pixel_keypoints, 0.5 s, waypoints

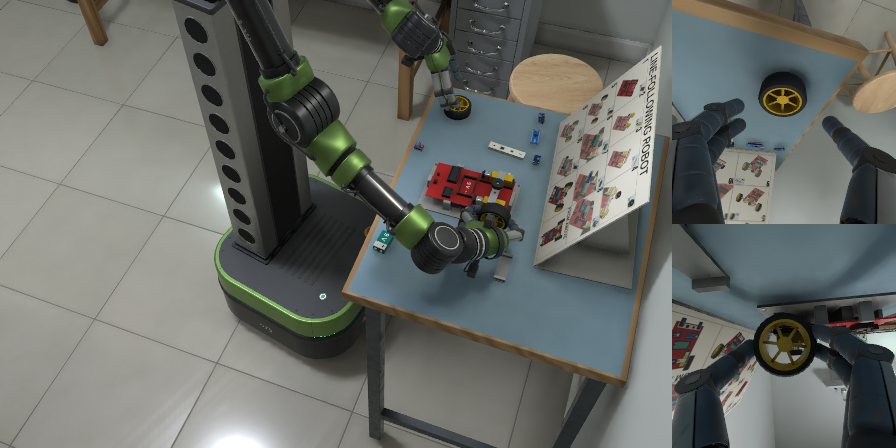R 323 -9 1497, 34 -32 88, -93 -27 26, 56, tips 0 -36 144, 12 36 146, -12 36 147. L 278 -316 1716, 44 61 66, 23 -78 58, 83, tips 0 51 146, 12 -49 147, -12 -49 147. Base. Camera 2059, -5 -60 -80

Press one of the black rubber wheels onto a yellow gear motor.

R648529509670500509641490506t500537488i500467490m500467490 L599240501619276501613322499t500500500i500500501m500500500 B500500500
